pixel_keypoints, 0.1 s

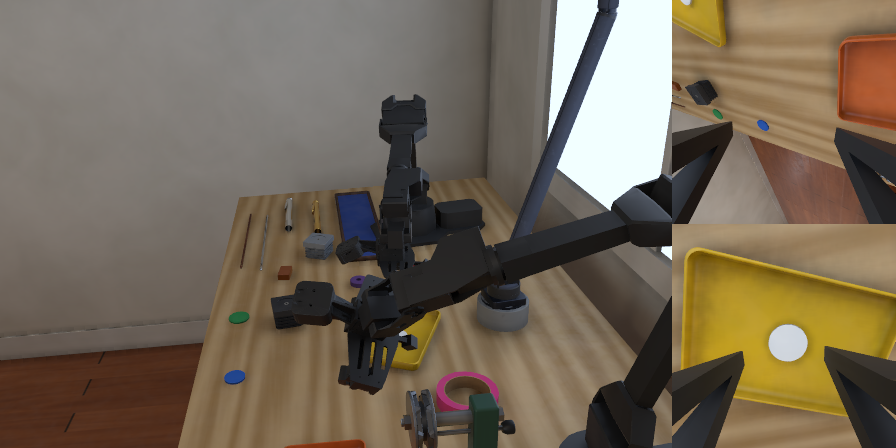R 123 156 1179, 8 92 38, -11 38 -92, 52. L 21 186 857, -30 53 79, -16 79 -59, 66. Camera 689, -6 -92 -40

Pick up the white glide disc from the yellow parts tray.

R560538501563608501563637501 L544646500509742500518657500
